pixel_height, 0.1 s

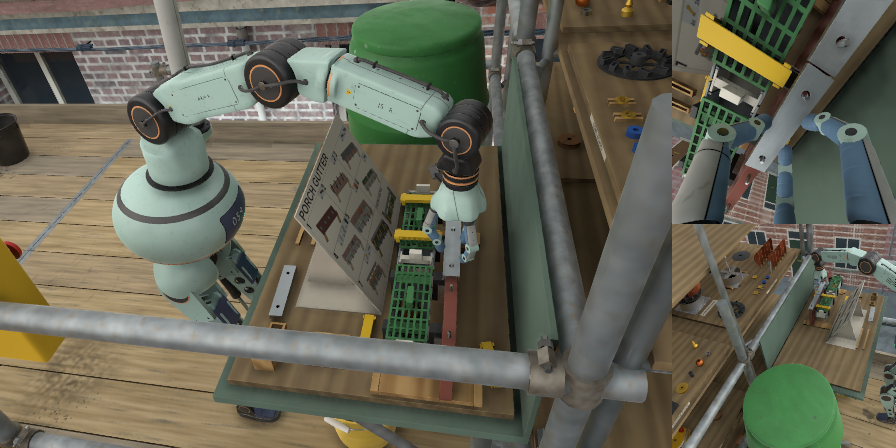R 154 684 705, -2 100 -1, 98 1 -19, 40, tips 0 -24 148, 24 17 147, -25 16 147. Base. Camera 879, -7 65 76, 99 11 0

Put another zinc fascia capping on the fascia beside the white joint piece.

R454246191500500500485t500514494i497490498m504490498 B500500500
